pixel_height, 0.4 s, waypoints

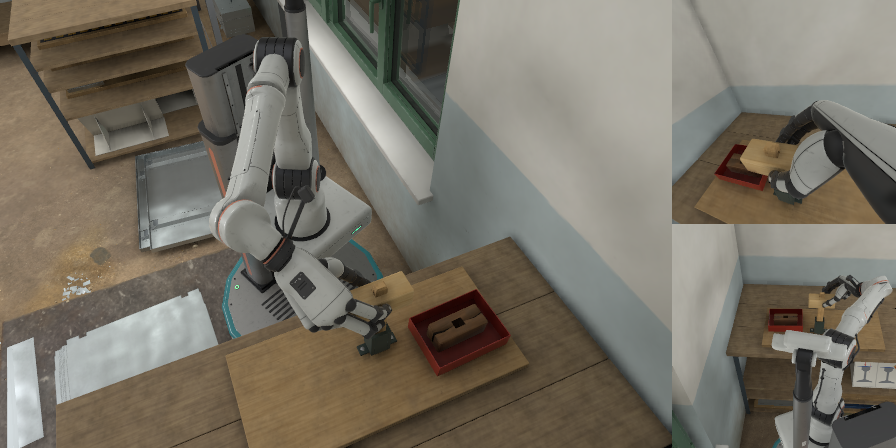R 34 789 453, 63 74 25, 37 -1 -93, 46, tips 20 30 177, 33 97 178, 9 97 178, -14 61 79, -31 59 72. Camera 1031, -3 78 63, 100 4 0

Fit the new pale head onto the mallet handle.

R371300238500500500485t502525494i499488497m499488496r499500500l501500500
